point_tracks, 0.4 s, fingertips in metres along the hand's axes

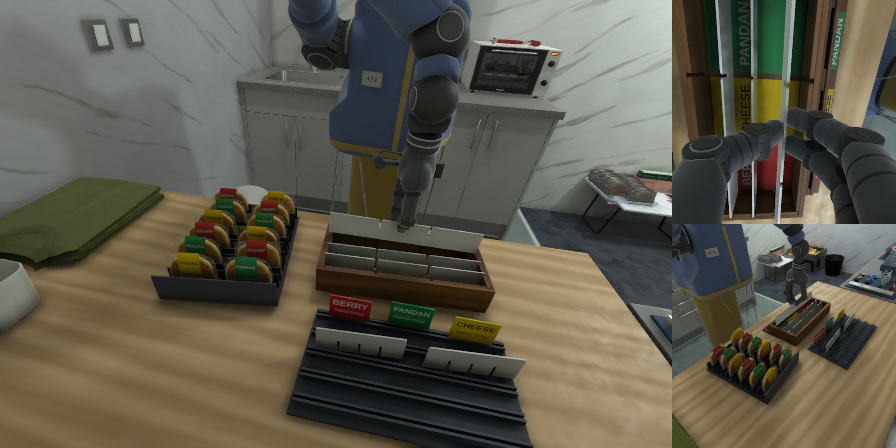R 146 -6 684, -6 76 64, 14 -63 76, 0, tips 0 -10 176, 15 9 177, -15 10 178. Base. Camera 503, 5 -82 -57
0: (413.5, 173.3, 0.607)
1: (401.4, 223.3, 0.677)
2: (401.2, 217.7, 0.692)
3 thumb: (0.000, -0.010, 0.176)
4 index: (0.015, 0.009, 0.177)
5 middle: (-0.015, 0.010, 0.178)
base: (0.000, 0.000, 0.000)

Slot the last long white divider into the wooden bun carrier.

0: (410.6, 181.6, 0.619)
1: (400.0, 230.0, 0.688)
2: (399.9, 224.3, 0.703)
3 thumb: (0.000, 0.009, 0.166)
4 index: (0.015, -0.005, 0.170)
5 middle: (-0.015, -0.006, 0.170)
